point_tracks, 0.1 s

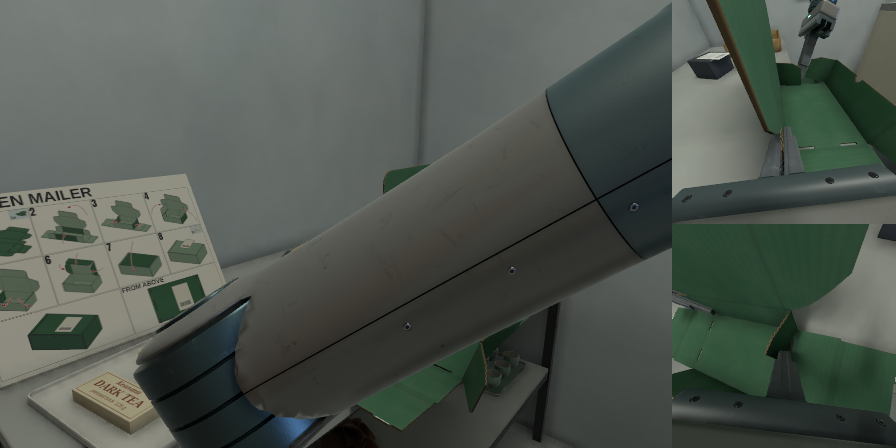R 283 151 935, -53 83 18, 48 12 87, 0. L 89 176 815, 57 37 73, 75 12 -64, 3. Base. Camera 1161, 1 -97 -24
0: (509.7, 248.9, 0.913)
1: (473.2, 297.4, 0.926)
2: (475.3, 297.2, 0.943)
10: (348.3, 306.4, 0.726)
11: (390.6, 324.4, 0.807)
12: (380.1, 321.1, 0.822)
base: (0.000, 0.000, 0.000)

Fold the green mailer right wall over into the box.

0: (509.3, 244.3, 0.952)
1: (476.0, 292.1, 0.951)
2: (478.3, 293.4, 0.967)
10: (348.8, 306.6, 0.727)
11: (390.4, 324.7, 0.808)
12: (381.1, 321.7, 0.821)
